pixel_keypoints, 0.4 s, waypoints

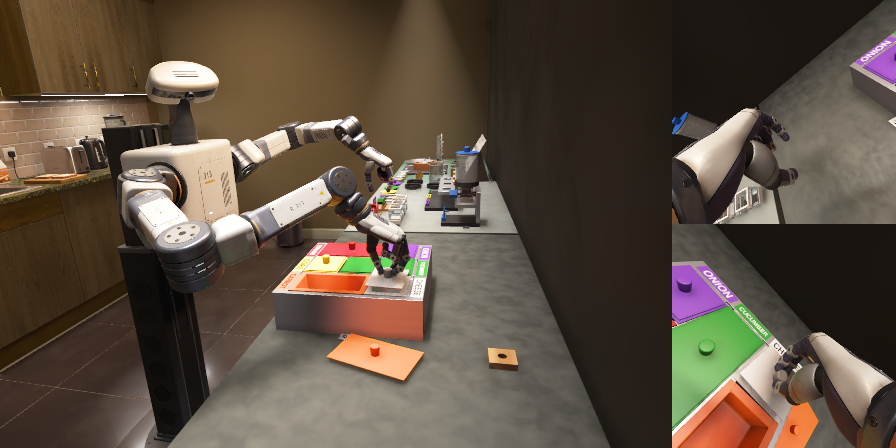R 115 99 961, 7 96 27, 100 -6 -3, 11, tips 15 32 124, 23 58 125, 6 60 126, -10 43 56, -22 42 51. L 149 -119 1439, 7 96 27, -96 -1 27, 29, tips 11 -14 124, 21 -72 125, 6 -44 74, -9 -40 66, -22 -39 60. Base. Camera 1282, -6 -96 -27

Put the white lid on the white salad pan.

R548495504546573503555572504t500509498i499495498m500494498r500500500l501499500 L542391500534445501552445499t500500500i500499500m500500500l500500500 B500500500
